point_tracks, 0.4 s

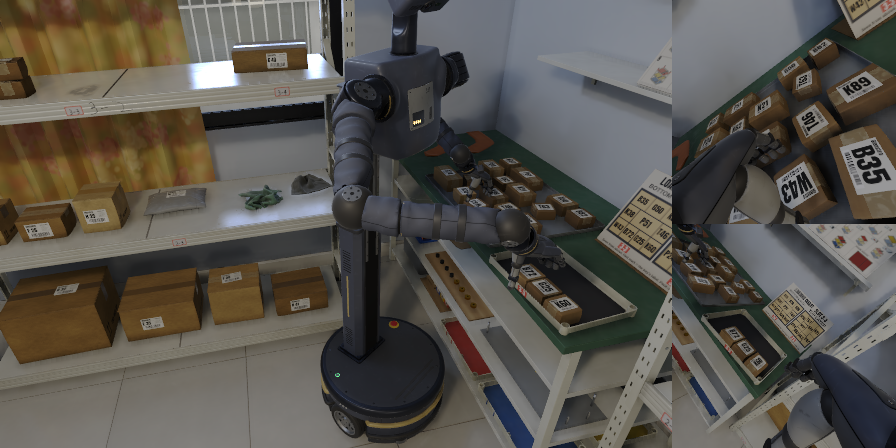R 442 111 1023, 15 80 58, 82 -43 38, 96, tips 15 -12 123, 21 106 124, 4 106 125, -13 107 122, -28 104 102. L 570 -111 1778, 3 85 52, -92 23 -31, 85, tips 15 4 125, 21 -97 125, 4 -96 126, -13 -97 122, -27 -96 107. Base. Camera 940, -4 -85 -52
0: (533.3, 230.2, 0.953)
1: (510.8, 283.7, 1.001)
2: (543.8, 259.8, 1.045)
3: (0.015, -0.012, 0.123)
4: (0.021, 0.106, 0.124)
5: (0.004, 0.106, 0.125)
6: (-0.013, 0.107, 0.122)
7: (-0.028, 0.104, 0.102)
10: (481.9, 167.6, 1.716)
11: (466.9, 198.0, 1.761)
12: (488.6, 192.5, 1.794)
13: (0.015, 0.004, 0.125)
14: (0.021, -0.097, 0.125)
15: (0.004, -0.096, 0.126)
16: (-0.013, -0.097, 0.122)
17: (-0.027, -0.096, 0.107)
base: (0.000, 0.000, 0.000)

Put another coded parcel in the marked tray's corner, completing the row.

0: (533.7, 230.2, 0.953)
1: (511.1, 283.7, 1.001)
2: (544.1, 259.9, 1.045)
10: (481.0, 176.6, 1.735)
11: (466.3, 206.5, 1.781)
12: (487.6, 200.7, 1.814)
13: (0.015, 0.003, 0.125)
15: (0.004, -0.097, 0.126)
16: (-0.012, -0.097, 0.122)
17: (-0.027, -0.097, 0.106)
